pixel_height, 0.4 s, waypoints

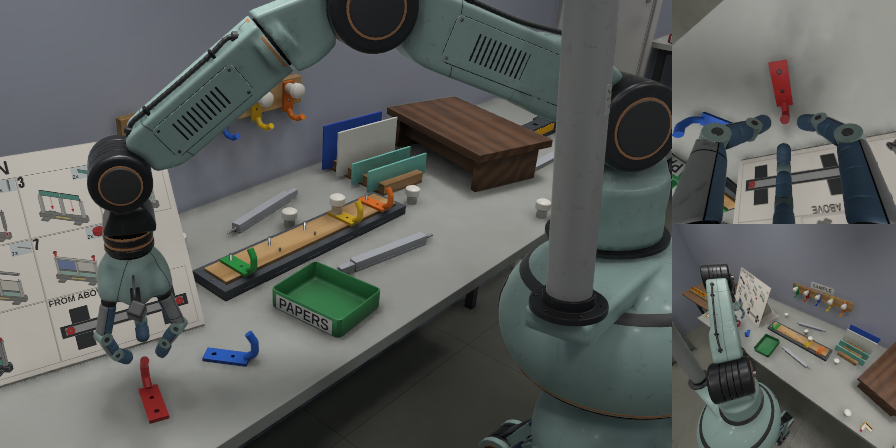R -237 592 755, 2 100 1, -97 1 23, 36, tips 0 -25 146, 23 13 147, -23 13 146. Base. Camera 662, 2 47 88, 100 -4 0

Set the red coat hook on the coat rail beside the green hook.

R143365034500502501501t500500500i500500500m499500500 B500500500
